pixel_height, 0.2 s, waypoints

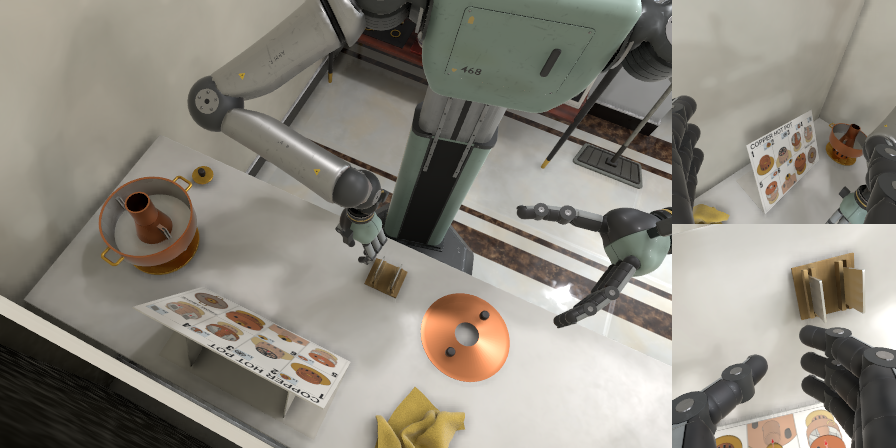R 90 1055 475, 6 100 -7, 82 -9 -56, 25, tips 0 -22 145, 23 21 146, 0 21 146, -23 21 146. L 304 595 247, -96 18 -23, -25 -13 96, 126, tips 0 76 145, 23 -74 147, 0 -74 147, -23 -74 147. Base. Camera 1210, 3 89 45, 100 -3 0

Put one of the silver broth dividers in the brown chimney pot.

R373252130502489498501t500500500i500500500m500500500r500500500 L549262614500500500500 B500500500
